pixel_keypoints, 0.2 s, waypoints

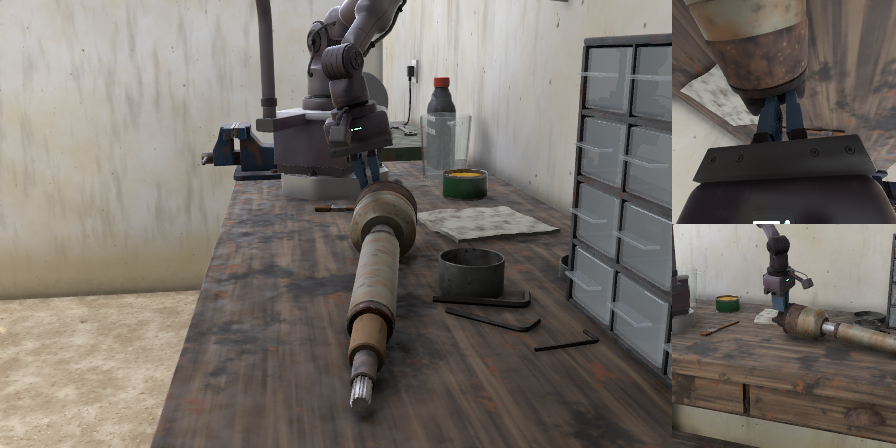R 52 -69 1025, 24 92 30, -97 20 14, 9. Camera 1169, -2 -97 -25

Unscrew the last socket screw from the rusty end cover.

R514321500539432501526435500
